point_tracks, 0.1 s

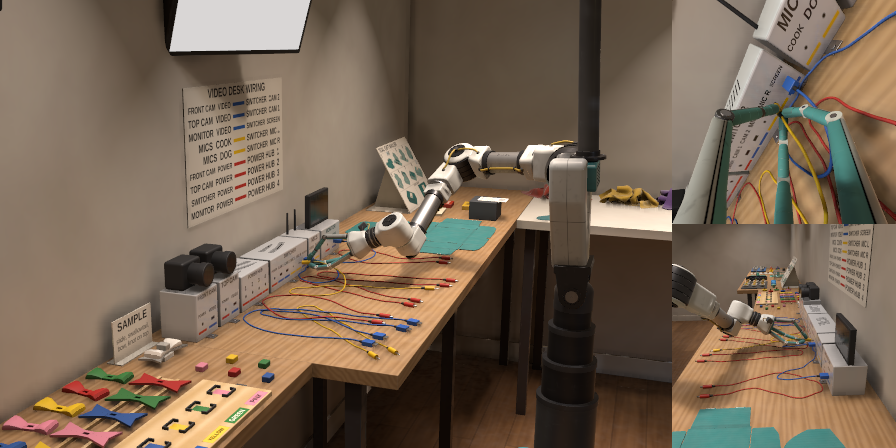R -70 118 2515, -83 36 43, 41 91 4, 5, tips 0 -15 201, 4 1 197, -7 3 199. Base. Camera 717, 0 -98 -22
0: (345.1, 248.3, 2.464)
1: (310.3, 258.2, 2.515)
2: (313.7, 265.7, 2.516)
3: (0.000, -0.015, 0.201)
4: (0.004, 0.001, 0.197)
5: (-0.007, 0.003, 0.199)
base: (0.000, 0.000, 0.000)

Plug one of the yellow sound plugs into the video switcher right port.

0: (344.2, 248.4, 2.467)
1: (309.7, 258.8, 2.517)
2: (312.6, 265.3, 2.518)
3: (0.000, -0.001, 0.197)
4: (-0.012, -0.011, 0.187)
5: (0.001, -0.004, 0.196)
